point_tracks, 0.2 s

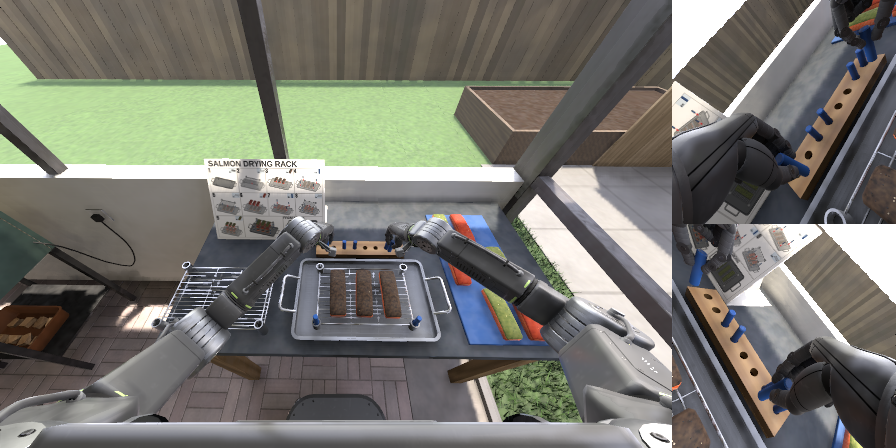R 183 65 732, -2 60 80, -37 -75 55, 6, tips 13 30 104, 20 47 105, 5 49 105, -8 34 50, -18 33 45. L -30 64 734, 2 60 80, -39 74 -55, 6, tips 13 -29 105, 19 -48 105, 5 -48 105, -8 -34 49, -18 -34 44. Base. Head 0 49. Camera 701, 0 -66 -75
0: (400.6, 220.5, 0.636)
1: (393.1, 246.0, 0.725)
2: (389.2, 239.7, 0.739)
3: (0.013, 0.030, 0.104)
4: (0.020, 0.047, 0.105)
5: (0.005, 0.049, 0.105)
6: (-0.008, 0.034, 0.050)
7: (-0.018, 0.033, 0.045)
10: (323.4, 220.1, 0.638)
11: (324.1, 245.7, 0.727)
12: (327.4, 239.4, 0.741)
13: (0.013, -0.029, 0.105)
14: (0.019, -0.048, 0.105)
15: (0.005, -0.048, 0.105)
16: (-0.008, -0.034, 0.049)
17: (-0.018, -0.034, 0.044)
base: (0.000, 0.000, 0.000)
head: (0.000, 0.849)

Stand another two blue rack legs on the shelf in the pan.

0: (415.7, 232.1, 0.614)
1: (405.5, 256.3, 0.705)
2: (402.0, 251.1, 0.715)
3: (0.014, 0.043, 0.099)
4: (0.019, 0.042, 0.103)
5: (0.005, 0.042, 0.102)
6: (-0.008, 0.034, 0.049)
7: (-0.018, 0.033, 0.044)
10: (316.0, 231.6, 0.617)
11: (318.0, 255.9, 0.707)
12: (320.9, 250.8, 0.718)
13: (0.014, -0.045, 0.098)
14: (0.018, -0.041, 0.102)
15: (0.005, -0.040, 0.102)
16: (-0.008, -0.034, 0.048)
17: (-0.018, -0.035, 0.043)
